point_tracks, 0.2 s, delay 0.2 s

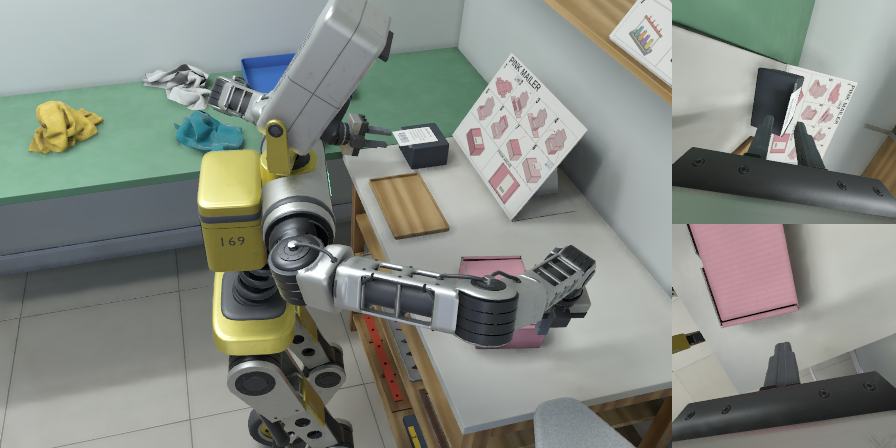R 407 205 1285, -1 63 78, 100 -2 3, 0. L 140 -246 1868, 93 5 36, 27 -77 -58, 30. Base. Camera 1121, 0 -75 -66
0: (557.6, 293.8, 1.191)
1: (536.0, 326.8, 1.285)
2: (546.0, 326.6, 1.285)
10: (344.9, 133.2, 1.824)
11: (386.3, 130.0, 1.853)
12: (380.9, 144.7, 1.882)
base: (0.000, 0.000, 0.000)

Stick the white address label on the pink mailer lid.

0: (557.6, 293.9, 1.191)
1: (535.8, 326.9, 1.284)
2: (546.1, 326.6, 1.285)
10: (350.2, 135.2, 1.834)
11: (391.7, 130.3, 1.858)
12: (387.0, 145.0, 1.888)
